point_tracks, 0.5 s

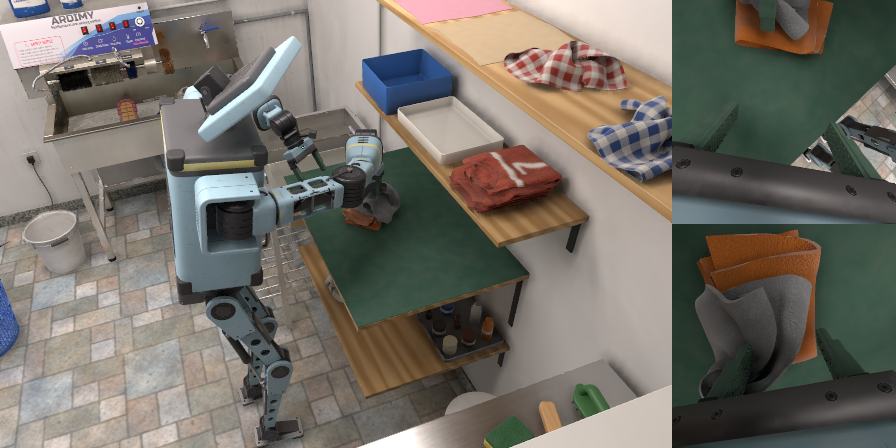R 107 -111 1915, 5 77 63, -90 -24 36, 72. L -78 -171 1937, 49 82 30, -54 55 -63, 101. Base. Camera 2092, -5 -77 -64
0: (365.3, 161.8, 1.839)
1: (378.2, 193.8, 1.898)
2: (353.6, 188.1, 1.931)
10: (295.3, 144.8, 1.901)
11: (302.9, 182.9, 1.898)
12: (322.4, 165.8, 1.975)
base: (0.000, 0.000, 0.000)

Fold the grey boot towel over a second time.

0: (365.1, 161.4, 1.837)
1: (372.2, 193.8, 1.909)
2: (347.1, 183.7, 1.931)
10: (295.3, 144.8, 1.901)
11: (302.9, 183.0, 1.898)
12: (322.4, 165.9, 1.975)
